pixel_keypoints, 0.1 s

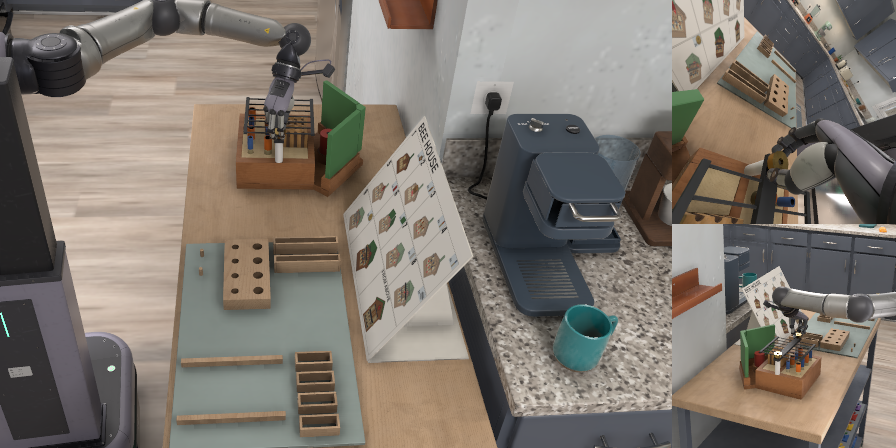R -121 -204 1647, -6 76 65, -35 59 -73, 18, tips 8 23 104, 20 51 105, 5 57 105, -8 35 48. Base. Camera 1897, 6 -76 -65

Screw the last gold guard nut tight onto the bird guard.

R444290500446357497441365503t511527489i498490496m499484494r500500499 B500500500
